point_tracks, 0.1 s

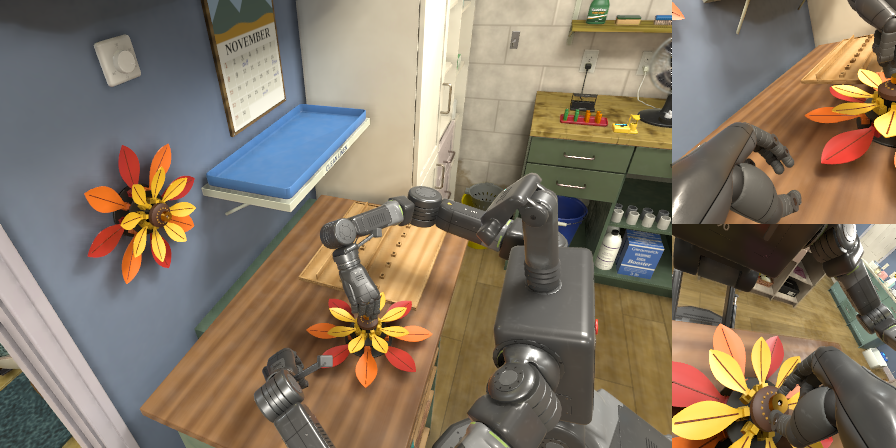R 81 228 1100, 6 81 58, 49 48 -73, 7, tips 14 31 124, 16 63 125, 7 44 64, -10 41 57, -21 40 52. L -83 354 1002, 29 57 77, 46 62 -64, 26, tips 15 -26 124, 24 -68 126, 6 -67 125, -10 -40 66, -21 -39 60. Base. Camera 920, -6 -82 -57
0: (365.7, 277.3, 1.030)
1: (363.7, 308.6, 1.110)
2: (369.5, 315.4, 1.090)
3: (0.014, 0.031, 0.124)
4: (0.016, 0.063, 0.125)
5: (0.007, 0.044, 0.064)
6: (-0.010, 0.041, 0.057)
7: (-0.021, 0.040, 0.052)
10: (279.6, 357.2, 0.911)
11: (303.8, 382.8, 0.988)
12: (295.7, 366.1, 1.017)
13: (0.015, -0.026, 0.124)
14: (0.024, -0.068, 0.126)
15: (0.006, -0.067, 0.125)
16: (-0.010, -0.040, 0.066)
17: (-0.021, -0.039, 0.060)
base: (0.000, 0.000, 0.000)

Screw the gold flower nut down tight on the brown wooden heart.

0: (365.4, 277.2, 1.031)
1: (365.9, 309.1, 1.108)
2: (366.8, 314.8, 1.092)
3: (0.016, 0.043, 0.120)
4: (0.017, 0.050, 0.121)
5: (0.007, 0.045, 0.062)
6: (-0.011, 0.041, 0.056)
7: (-0.021, 0.041, 0.052)
10: (279.6, 357.1, 0.911)
11: (303.7, 382.8, 0.988)
12: (295.6, 366.0, 1.017)
15: (0.006, -0.068, 0.125)
16: (-0.010, -0.040, 0.067)
